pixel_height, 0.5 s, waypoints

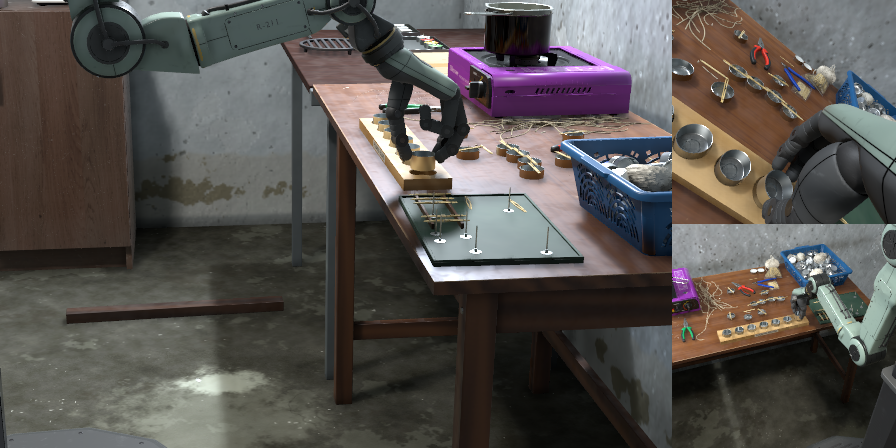R 138 425 1658, 0 100 0, 99 0 14, 32, tips 20 30 149, 31 82 150, 8 81 150, -13 50 74. Camera 480, 0 31 95, 100 -1 0

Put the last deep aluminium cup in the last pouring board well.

R423156043500500500486t500504499i500498500m500497499r500500500
